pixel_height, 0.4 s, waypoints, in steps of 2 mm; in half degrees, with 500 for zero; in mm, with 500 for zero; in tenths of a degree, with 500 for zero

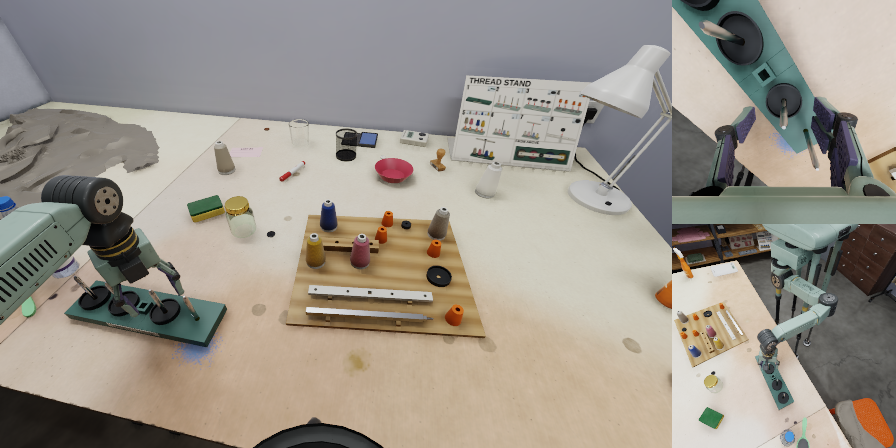R -366 512 344, 0 100 0, 72 0 70, 72. Base. Camera 1346, 0 67 74, 100 0 0

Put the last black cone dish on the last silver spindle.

R176290434500500500500 B500500500
